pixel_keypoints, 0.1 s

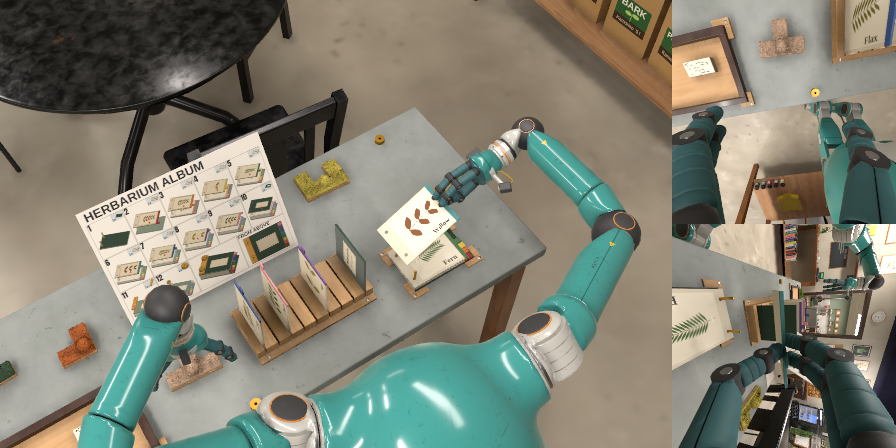R 229 -53 1752, -79 61 -3, -27 -40 -88, 0, tips 0 -8 144, 12 7 146, -12 6 147. L -264 264 1489, 2 56 83, 95 -27 16, 126, tips 0 75 145, 12 -74 147, -12 -74 147. Base. Camera 1620, -3 -55 -83

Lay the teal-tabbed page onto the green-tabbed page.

R657432529614481524614472521t500518490i500486493m500484491 L344669500394695500317731500 B500500500
